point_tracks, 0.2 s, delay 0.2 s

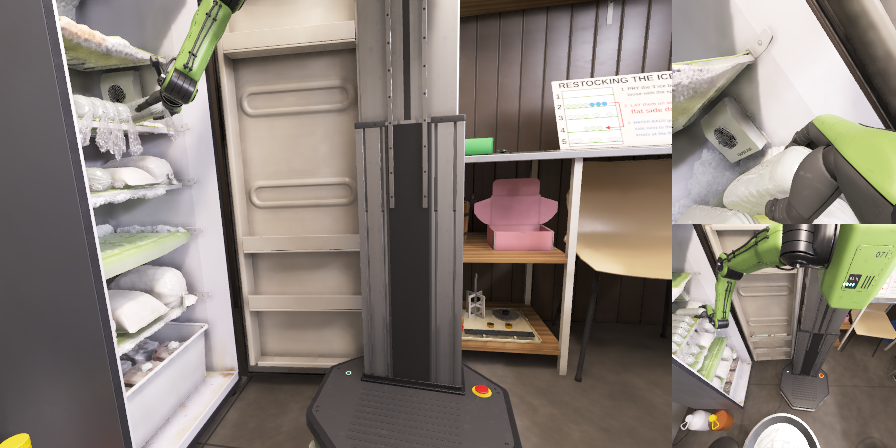R -561 -340 1054, -92 28 28, 19 -32 93, 40, tips 15 20 124, 21 75 125, 3 73 125, -13 68 121. Base. Camera 882, -5 -98 -19
0: (177.6, 92.4, 1.020)
1: (138.4, 108.2, 1.027)
2: (152.1, 107.8, 1.082)
3: (0.015, 0.020, 0.124)
4: (0.021, 0.075, 0.125)
5: (0.003, 0.073, 0.125)
6: (-0.013, 0.068, 0.121)
base: (0.000, 0.000, 0.000)

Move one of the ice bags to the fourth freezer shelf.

0: (189.7, 86.6, 1.006)
1: (151.4, 102.1, 1.019)
2: (161.2, 101.5, 1.060)
3: (0.019, 0.055, 0.112)
4: (0.020, 0.053, 0.119)
5: (0.004, 0.061, 0.121)
6: (-0.012, 0.066, 0.120)
